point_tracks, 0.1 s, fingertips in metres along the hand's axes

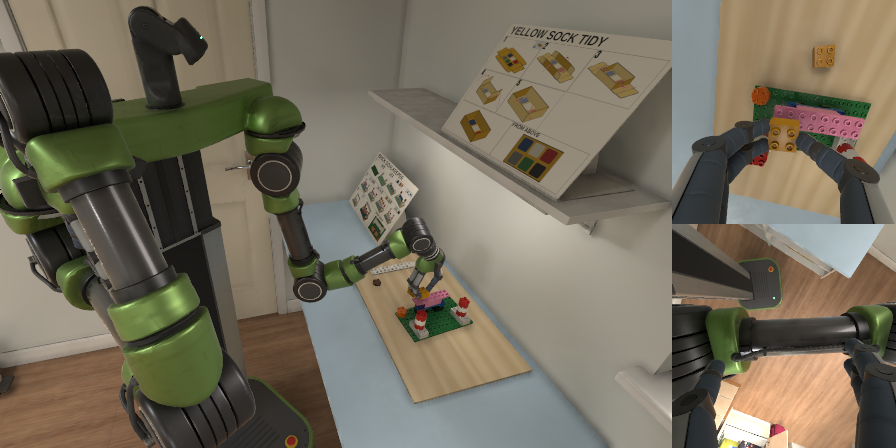R -311 49 481, -2 84 54, 76 36 -54, 126, tips 0 -75 146, 12 74 147, -12 74 147. L 277 210 1153, -6 85 52, 91 -17 38, 25, tips 0 20 144, 12 -22 147, -12 -22 147. Base. Camera 1699, 2 -84 -54
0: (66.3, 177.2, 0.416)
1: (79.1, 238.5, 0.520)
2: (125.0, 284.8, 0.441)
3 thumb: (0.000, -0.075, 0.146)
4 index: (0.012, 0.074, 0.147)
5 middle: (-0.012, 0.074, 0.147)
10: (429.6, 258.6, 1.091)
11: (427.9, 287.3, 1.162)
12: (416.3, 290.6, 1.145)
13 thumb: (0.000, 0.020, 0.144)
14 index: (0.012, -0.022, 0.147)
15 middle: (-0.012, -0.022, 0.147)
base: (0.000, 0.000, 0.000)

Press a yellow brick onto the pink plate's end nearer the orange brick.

0: (66.1, 177.3, 0.416)
1: (79.1, 238.7, 0.520)
2: (124.9, 284.9, 0.441)
10: (427.5, 261.3, 1.103)
11: (424.0, 290.2, 1.171)
12: (416.0, 292.1, 1.160)
13 thumb: (0.000, -0.006, 0.133)
14 index: (0.012, 0.001, 0.138)
15 middle: (-0.012, 0.001, 0.138)
